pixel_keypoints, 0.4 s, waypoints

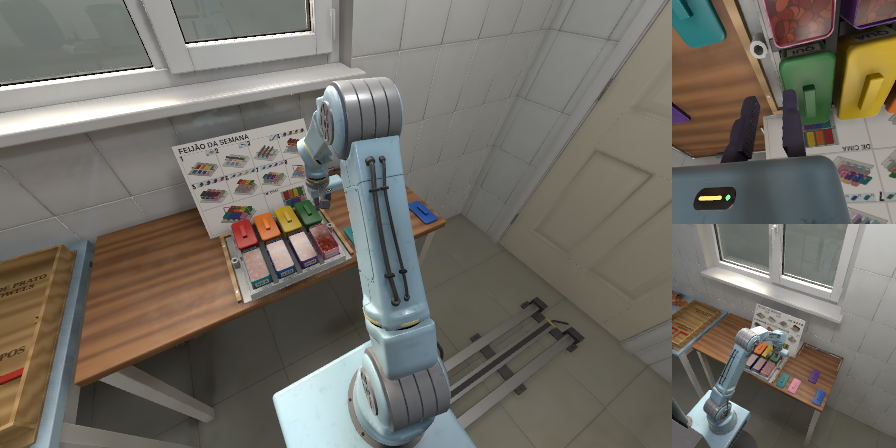R -54 -56 815, 0 70 71, -89 32 -32, 26. Base. Camera 660, 0 -69 -72

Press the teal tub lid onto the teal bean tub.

R524463498528503499515510499 B500500500
